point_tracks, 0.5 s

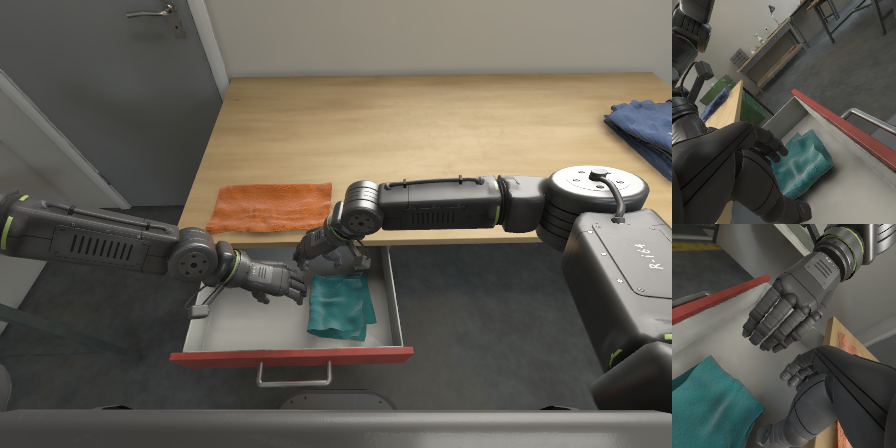R -32 91 606, 11 57 81, -99 6 9, 56, tips 13 5 105, 17 73 105, 3 73 105, -11 73 103, -23 76 92. L -107 152 563, 11 57 81, -99 6 9, 55, tips 13 -5 105, 18 -73 106, 4 -73 105, -10 -74 102, -23 -73 92. Base. Head 0 54. Camera 1359, 0 -58 -82
0: (309.8, 235.0, 0.508)
1: (337.4, 264.2, 0.602)
2: (302.7, 265.8, 0.609)
3: (0.013, 0.005, 0.105)
4: (0.017, 0.073, 0.105)
5: (0.003, 0.073, 0.105)
6: (-0.011, 0.073, 0.103)
7: (-0.023, 0.076, 0.092)
10: (262.5, 273.0, 0.466)
11: (263.1, 299.5, 0.567)
12: (299.9, 298.1, 0.560)
13: (0.013, -0.005, 0.105)
14: (0.018, -0.073, 0.106)
15: (0.004, -0.073, 0.105)
16: (-0.010, -0.074, 0.102)
17: (-0.023, -0.073, 0.092)
base: (0.000, 0.000, 0.000)
head: (0.001, 0.950)

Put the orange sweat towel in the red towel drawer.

0: (312.3, 216.2, 0.474)
1: (337.3, 251.1, 0.570)
2: (300.3, 251.7, 0.573)
5: (0.003, 0.074, 0.105)
6: (-0.011, 0.074, 0.103)
10: (214.8, 241.0, 0.446)
11: (221.4, 274.3, 0.546)
12: (259.4, 273.4, 0.541)
14: (0.018, -0.073, 0.105)
16: (-0.010, -0.075, 0.102)
